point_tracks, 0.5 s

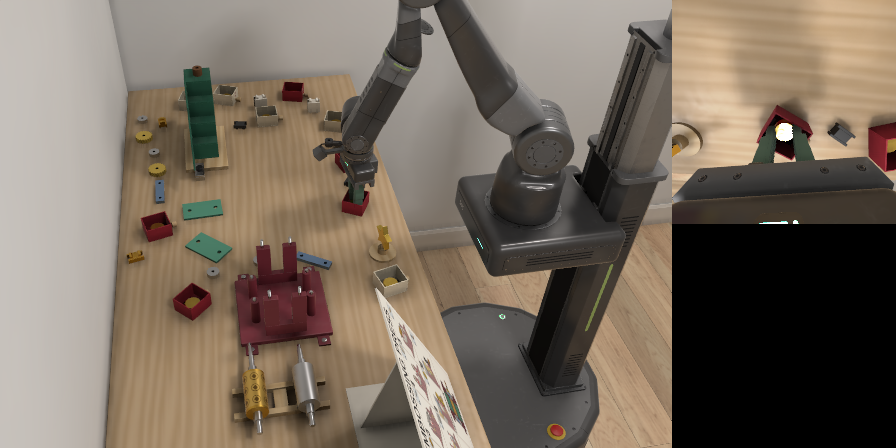R 46 -59 1665, -2 75 67, -30 -64 71, 22. Base. Camera 1097, 2 -74 -67
0: (356.4, 156.2, 1.585)
1: (357.5, 203.2, 1.650)
2: (351.7, 192.1, 1.680)
base: (0.000, 0.000, 0.000)

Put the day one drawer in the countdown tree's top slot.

0: (353.5, 142.3, 1.558)
1: (354.4, 190.7, 1.623)
2: (348.6, 179.6, 1.653)
